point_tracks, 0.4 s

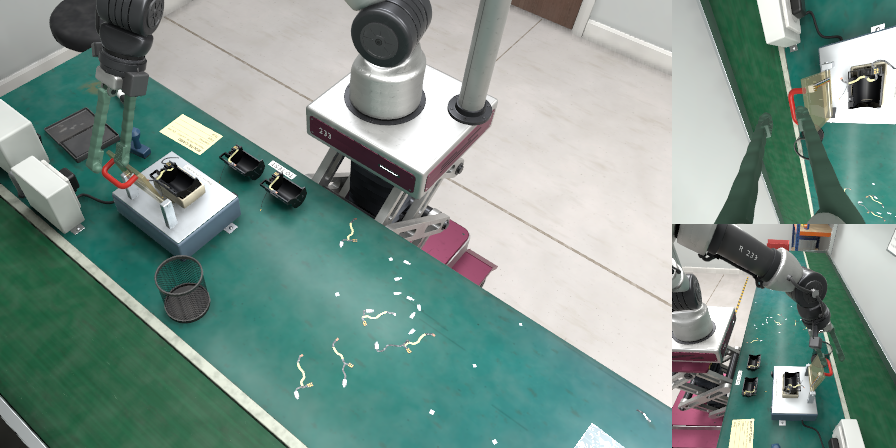R -380 -108 1030, -30 82 48, 56 -25 79, 36. Camera 982, 2 -63 -78
0: (117.2, 91.9, 0.972)
1: (92.9, 161.4, 1.007)
2: (121.5, 155.5, 1.052)

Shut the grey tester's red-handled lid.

0: (123.6, 98.6, 0.989)
1: (98.2, 166.6, 1.022)
2: (126.0, 161.2, 1.067)
